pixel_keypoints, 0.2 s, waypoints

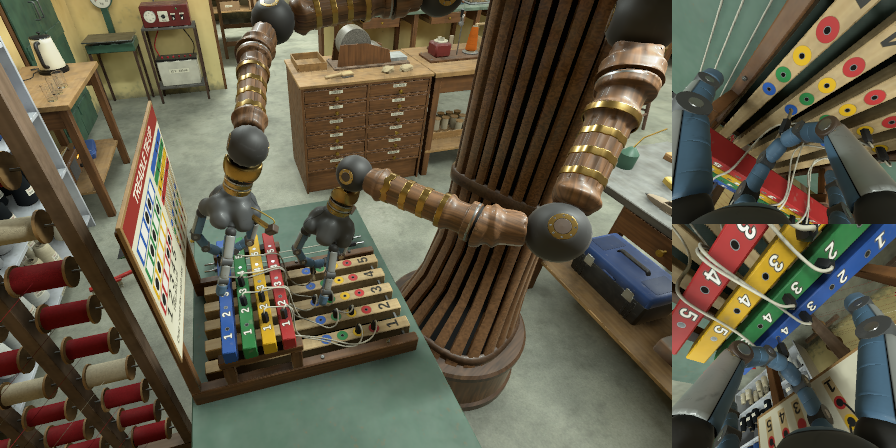R -273 68 913, -35 78 51, -90 -13 -42, 0, tips 0 -7 165, 115 0 177, 0 8 165, -130 0 171. L -60 108 1014, -36 78 51, 90 13 42, 0, tips 0 7 164, 115 0 177, 0 -8 163, -116 0 177. Base. Camera 853, -1 -77 -63

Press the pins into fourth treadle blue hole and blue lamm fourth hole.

R394481500t500515486i501500500m501478481r500500500 L492508500t500486488i500500500m499520483r499500500 B500500500
